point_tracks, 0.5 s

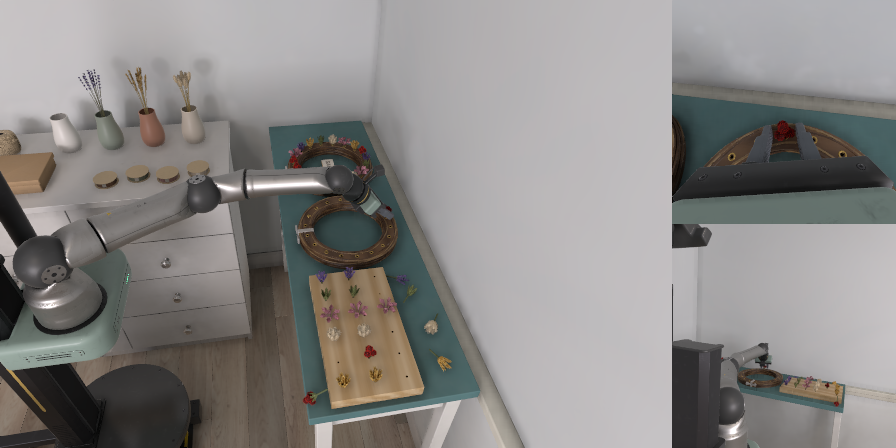R 149 -39 1355, 63 35 69, 39 62 -68, 33. Base. Camera 928, 2 -74 -67
0: (361.1, 193.9, 1.272)
1: (380.9, 204.6, 1.373)
2: (389.2, 215.3, 1.337)
base: (0.000, 0.000, 0.000)

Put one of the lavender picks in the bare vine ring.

0: (360.8, 186.2, 1.250)
1: (381.1, 197.7, 1.350)
2: (389.5, 208.4, 1.314)
